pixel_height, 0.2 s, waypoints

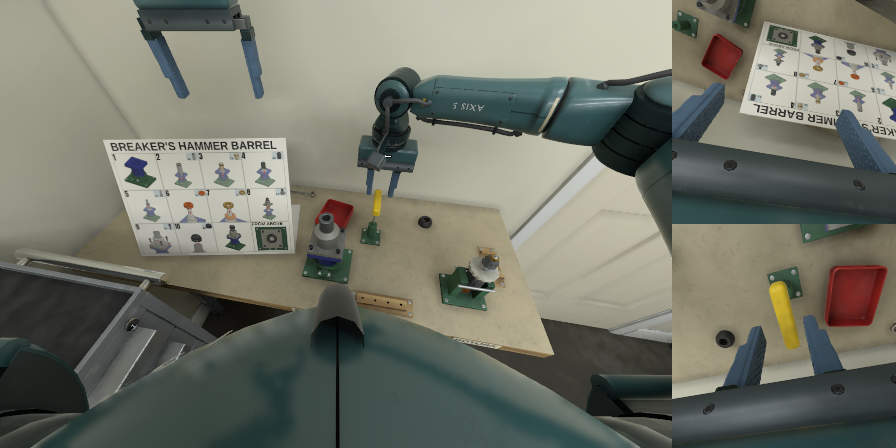R 103 357 404, 1 100 1, -98 1 19, 38. L -182 138 393, 0 100 0, -100 0 0, 110. Base. Head 0 50. Camera 545, 0 77 64, 100 0 0

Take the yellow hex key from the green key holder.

R379191182500499500500 L218087407 E500499
